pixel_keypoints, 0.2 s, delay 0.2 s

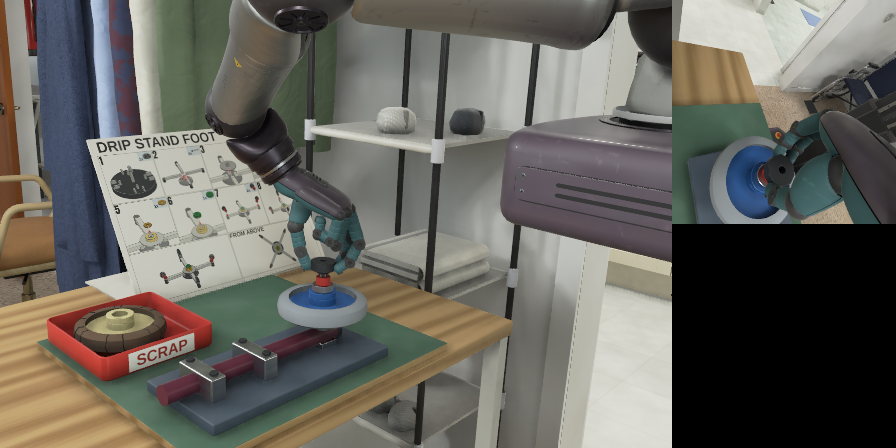R -17 51 940, -3 96 28, 100 2 2, 28, tips 15 24 124, 24 67 125, 6 68 125, -10 43 56, -22 42 51. Camera 447, 3 -96 -26

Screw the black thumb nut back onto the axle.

R488425502480549515493560486t502516496i499491498m499491497r500500500l500500500
